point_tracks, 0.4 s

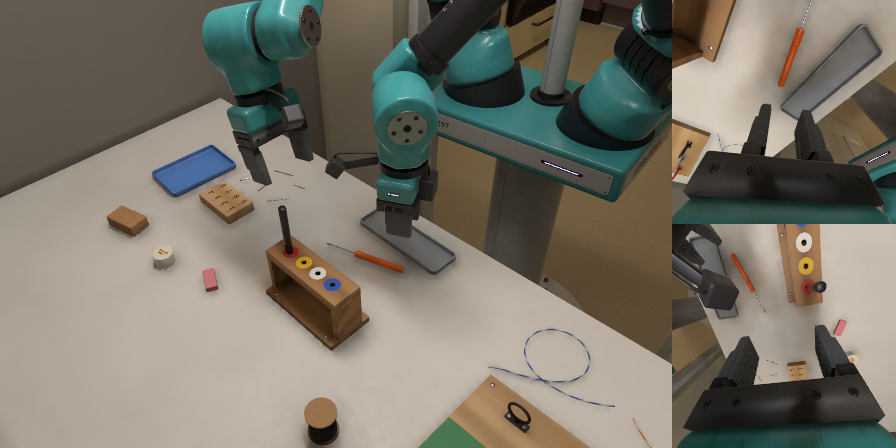R -81 -91 844, 24 84 49, -73 49 -47, 70. L 103 -7 869, 7 75 66, 36 -64 68, 32. Camera 690, -7 -75 -66
0: (256.0, 85.8, 0.786)
1: (303.9, 149.5, 0.865)
2: (256.9, 175.8, 0.823)
10: (402.5, 154.4, 0.789)
11: (406.6, 208.2, 0.886)
12: (397.1, 229.5, 0.851)

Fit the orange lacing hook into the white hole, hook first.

0: (255.8, 86.0, 0.786)
1: (303.8, 149.6, 0.865)
2: (256.9, 176.0, 0.823)
10: (385.2, 181.2, 0.833)
11: (392.6, 230.2, 0.929)
12: (378.1, 249.9, 0.896)
